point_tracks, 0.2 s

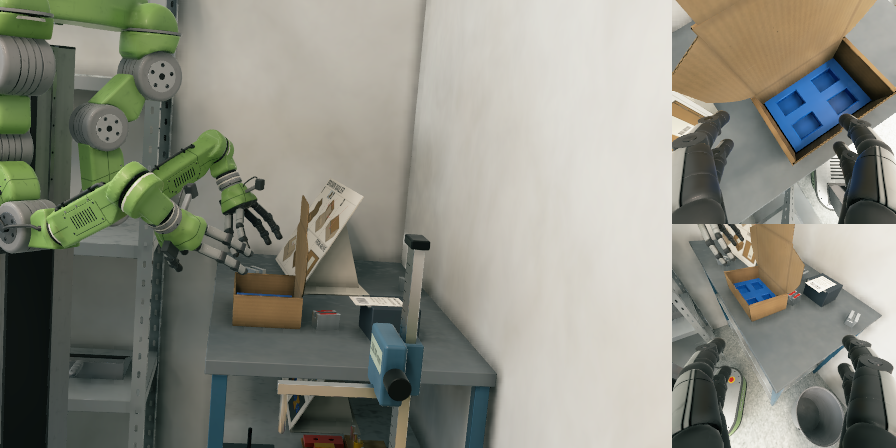R -236 67 1665, 40 49 77, 89 1 -46, 126, tips 18 -74 147, 18 74 147, -18 74 147, -18 -74 147. L -191 46 2125, 42 91 -4, -49 19 -85, 123, tips 18 69 147, 18 -69 147, -18 -69 147, -18 69 147. Base. Camera 537, 8 -98 -15
0: (176.4, 227.4, 1.572)
1: (179.5, 257.3, 1.699)
2: (242.8, 259.6, 1.631)
3: (0.018, -0.074, 0.147)
4: (0.018, 0.074, 0.147)
5: (-0.018, 0.074, 0.147)
6: (-0.018, -0.074, 0.147)
10: (235.5, 197.0, 2.130)
11: (238.9, 248.2, 2.064)
12: (272.1, 236.1, 2.186)
13: (0.018, 0.069, 0.147)
14: (0.018, -0.069, 0.147)
15: (-0.018, -0.069, 0.147)
16: (-0.018, 0.069, 0.147)
base: (0.000, 0.000, 0.000)

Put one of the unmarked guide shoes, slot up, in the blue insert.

0: (176.3, 227.5, 1.572)
1: (179.4, 257.4, 1.698)
2: (242.7, 259.6, 1.631)
10: (239.9, 197.6, 2.163)
11: (236.7, 249.6, 2.115)
12: (274.6, 237.9, 2.200)
13: (0.018, 0.059, 0.147)
14: (0.018, -0.058, 0.147)
15: (-0.018, -0.058, 0.147)
16: (-0.018, 0.058, 0.147)
